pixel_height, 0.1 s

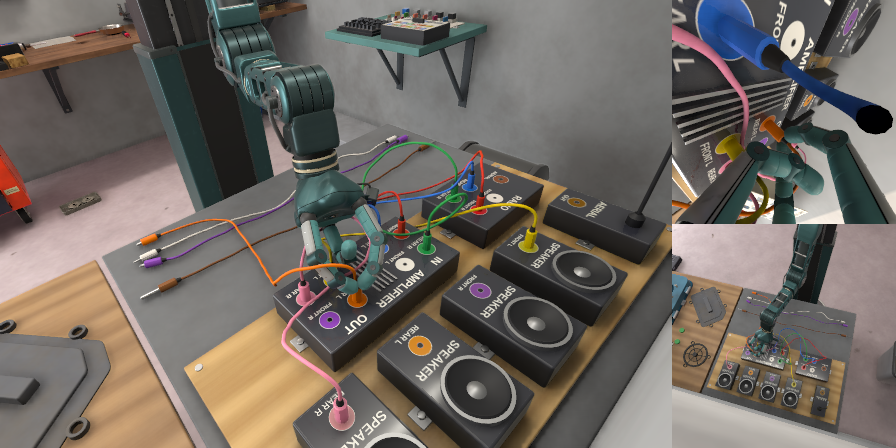R -2 355 332, 29 58 -76, 20 -82 -54, 15, tips 0 29 104, 8 5 147, -8 5 147. Base. Camera 436, -5 61 79, 100 8 0

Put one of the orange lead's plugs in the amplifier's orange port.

R355289065503500502502t500500503i505502499m495503499 B500500500
